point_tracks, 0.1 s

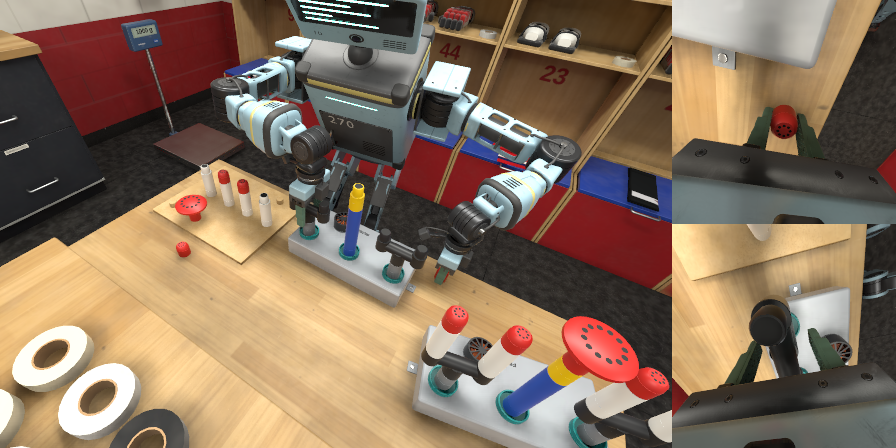R -71 -27 843, -8 71 70, 52 -57 64, 65. L 293 141 875, -7 72 69, 52 -57 64, 32. Base. Camera 705, 7 -72 -70
0: (309.5, 176.5, 0.759)
1: (299.0, 222.0, 0.816)
2: (317.1, 204.4, 0.870)
10: (455.0, 245.0, 0.792)
11: (443.4, 267.8, 0.892)
12: (437.6, 280.3, 0.859)
base: (0.000, 0.000, 0.000)

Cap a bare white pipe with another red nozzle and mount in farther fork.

0: (309.5, 171.7, 0.749)
1: (294.2, 222.5, 0.793)
2: (321.3, 196.8, 0.873)
10: (455.0, 245.0, 0.792)
11: (441.7, 271.4, 0.882)
12: (439.4, 276.3, 0.869)
